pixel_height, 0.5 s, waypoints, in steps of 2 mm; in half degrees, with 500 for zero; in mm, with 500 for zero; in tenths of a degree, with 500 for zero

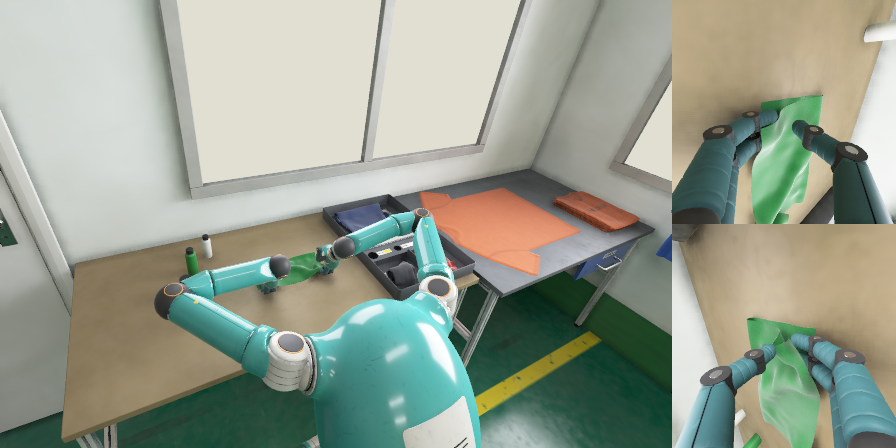R 13 893 1065, -32 77 55, 38 64 -67, 16, tips 0 -17 145, 12 15 146, -12 15 146. L -186 893 950, -31 77 55, -37 -64 68, 16, tips 0 18 146, 12 -15 146, -12 -15 146. Base. Camera 1727, 5 55 83, 100 -8 0

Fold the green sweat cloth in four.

R328263423500500500511t500495500i500506500m500506500 L260284424500500500511t500506500i500494500m500493500 B500500500
